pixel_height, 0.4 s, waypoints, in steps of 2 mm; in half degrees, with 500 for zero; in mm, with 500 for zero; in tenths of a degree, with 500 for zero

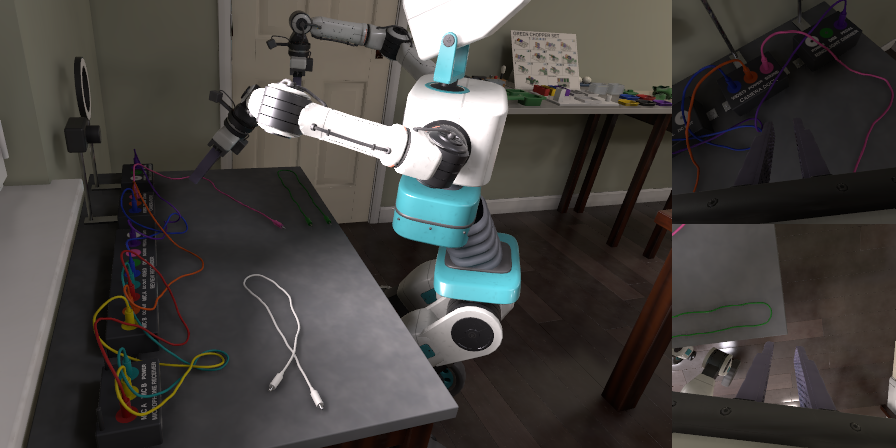R -87 448 1585, 0 100 1, -5 -1 100, 30. L -307 531 1189, -58 81 7, 13 1 99, 27. Base. Camera 1370, 4 47 88, 100 -9 0

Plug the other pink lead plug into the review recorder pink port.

R295108461499500500500 L230177420486536455503 B500500500
